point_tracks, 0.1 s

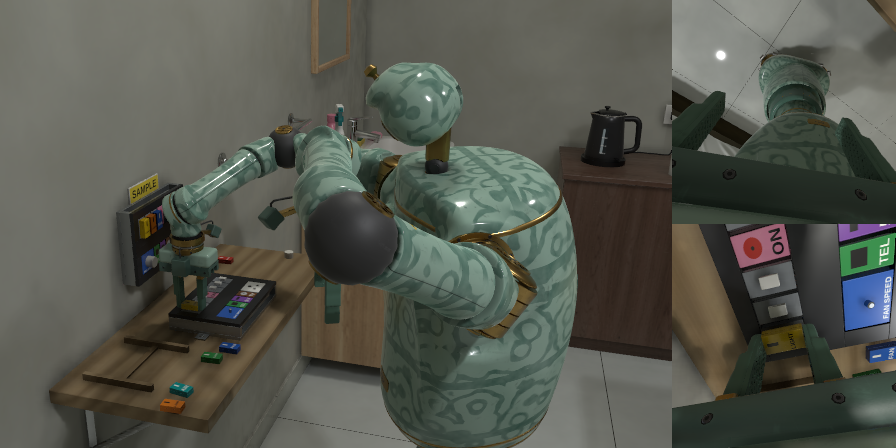R -302 163 1455, -2 94 35, 96 11 -24, 37. L -14 106 1029, -2 94 35, -15 -34 93, 110. Base. Camera 1567, 2 -94 -35
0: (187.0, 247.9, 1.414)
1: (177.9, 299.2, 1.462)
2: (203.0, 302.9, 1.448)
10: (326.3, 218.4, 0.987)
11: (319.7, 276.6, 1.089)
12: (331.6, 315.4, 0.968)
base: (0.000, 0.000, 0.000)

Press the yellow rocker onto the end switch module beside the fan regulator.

0: (187.6, 252.3, 1.417)
1: (180.8, 303.7, 1.464)
2: (201.0, 306.7, 1.453)
10: (326.5, 218.4, 0.987)
11: (319.9, 276.5, 1.089)
12: (331.8, 315.3, 0.969)
